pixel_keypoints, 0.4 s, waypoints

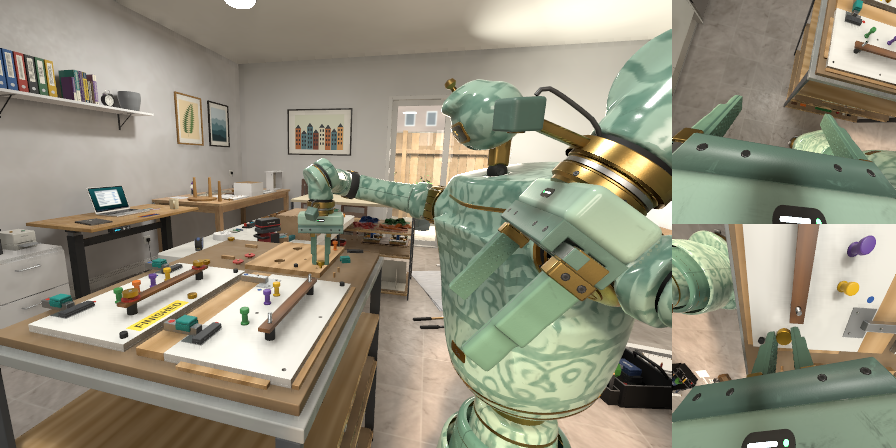R -39 91 837, -2 98 20, -100 -1 -3, 20. L 115 72 276, -58 76 30, 26 -18 95, 110. Base. Camera 376, 2 -98 -20

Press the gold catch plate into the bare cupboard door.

R484495372488572376479572375 L750461499626586500649689500 B500500500
